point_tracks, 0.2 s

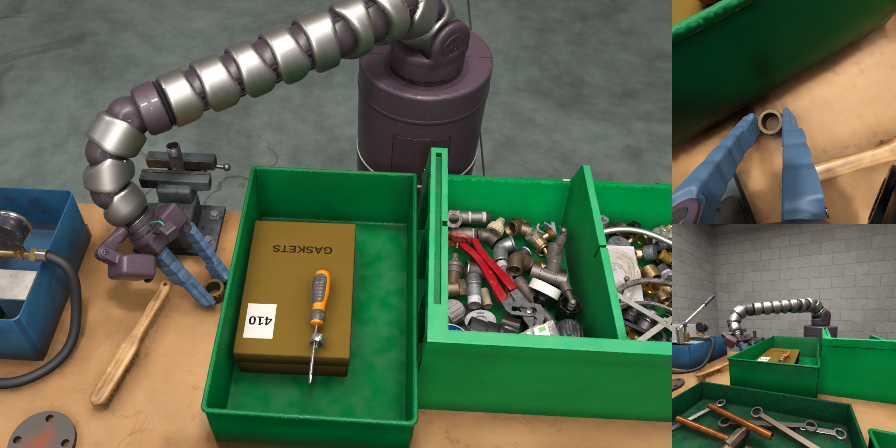R -245 141 1337, 54 73 42, -45 67 -58, 42. Camera 1127, -1 -65 -76
0: (166.0, 252.2, 1.286)
1: (215.5, 285.0, 1.355)
2: (197.2, 309.0, 1.318)

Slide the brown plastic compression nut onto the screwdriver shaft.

0: (166.2, 252.4, 1.287)
1: (214.7, 286.3, 1.354)
2: (198.2, 308.1, 1.321)
